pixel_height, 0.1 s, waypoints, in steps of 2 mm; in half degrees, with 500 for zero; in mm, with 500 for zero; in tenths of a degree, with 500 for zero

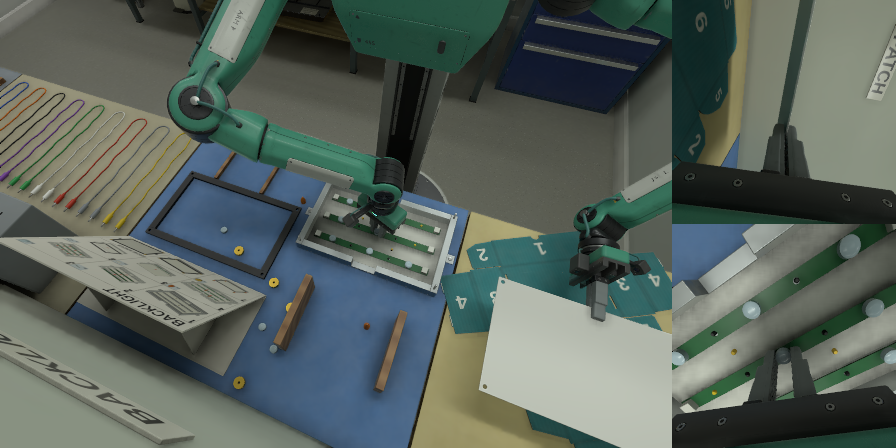R 84 763 412, 0 100 0, -72 0 69, 16. L 469 653 164, -37 0 -93, 1 -100 0, 1. Base. Camera 1549, -3 87 49, 100 3 0

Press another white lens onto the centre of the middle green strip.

R377229393500500500484 L595313448499500500499 B500500500
